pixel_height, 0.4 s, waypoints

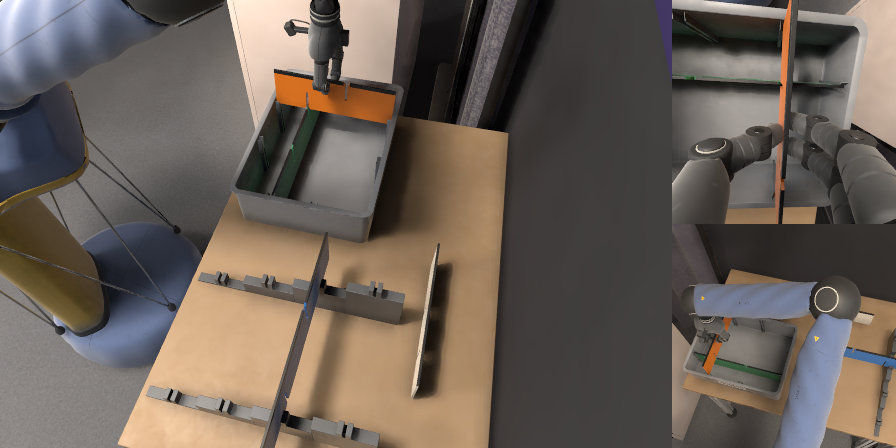R -35 740 879, -2 100 8, 25 -7 97, 0, tips 0 -11 176, 15 10 178, -15 10 177. Base. Camera 928, -1 83 55, 100 2 0

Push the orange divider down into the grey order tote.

R324098142500500496501t500521489i500483492m500484492 B500500500
